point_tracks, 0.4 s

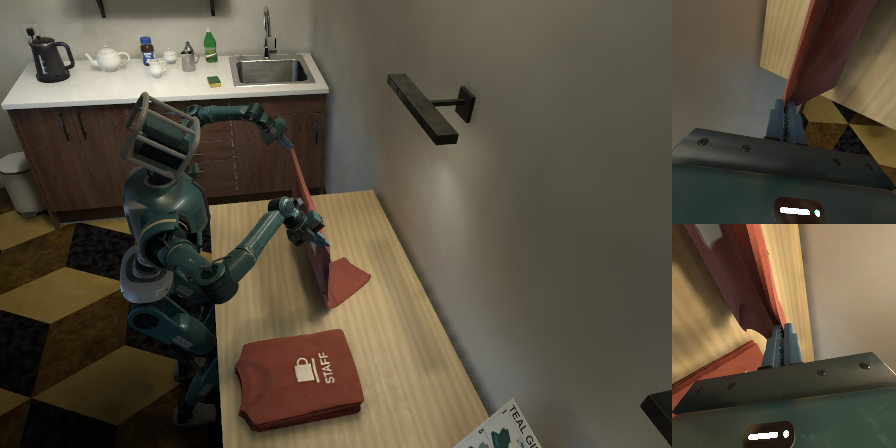R -37 63 1534, 59 52 61, 77 -59 -25, 4. L -194 -324 2005, 59 53 61, -77 59 24, 4. Base. Camera 1318, 5 -78 -62
0: (299.3, 223.2, 1.460)
1: (320.6, 245.1, 1.536)
2: (326.3, 240.8, 1.531)
10: (268.8, 126.3, 1.932)
11: (286.2, 146.8, 2.008)
12: (290.5, 143.3, 2.002)
base: (0.000, 0.000, 0.000)

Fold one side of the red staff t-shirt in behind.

0: (299.3, 223.1, 1.460)
1: (320.9, 244.9, 1.536)
2: (326.0, 241.0, 1.531)
10: (268.8, 126.1, 1.931)
11: (286.4, 146.5, 2.007)
12: (290.1, 143.4, 2.002)
